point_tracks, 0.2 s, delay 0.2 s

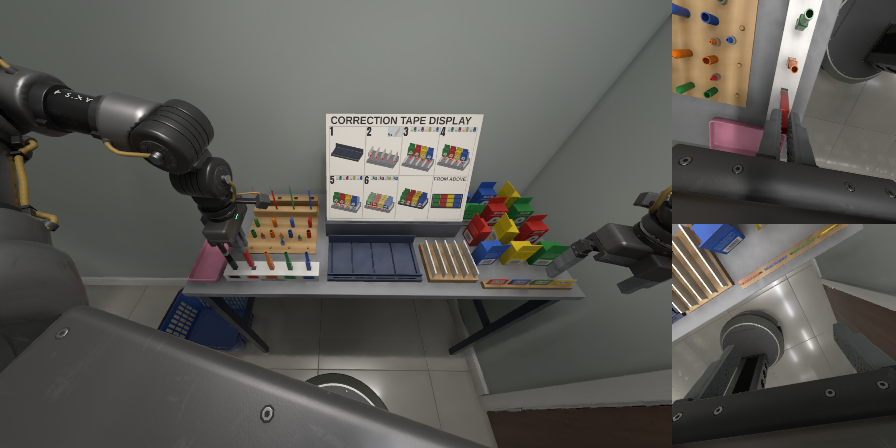R 478 102 422, 0 65 76, 96 21 -18, 110. L -232 53 550, 0 65 76, -1 76 -65, 9. Camera 597, 0 -65 -76
0: (658.5, 239.3, 0.331)
1: (549.7, 268.9, 0.434)
2: (630.1, 286.2, 0.410)
10: (221.6, 210.7, 0.459)
11: (238.9, 249.4, 0.541)
12: (242.2, 239.9, 0.559)

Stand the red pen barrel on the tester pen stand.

0: (658.3, 239.2, 0.331)
1: (549.6, 268.9, 0.434)
2: (630.0, 286.1, 0.410)
10: (222.2, 211.8, 0.462)
11: (239.8, 248.7, 0.546)
12: (242.1, 242.0, 0.559)
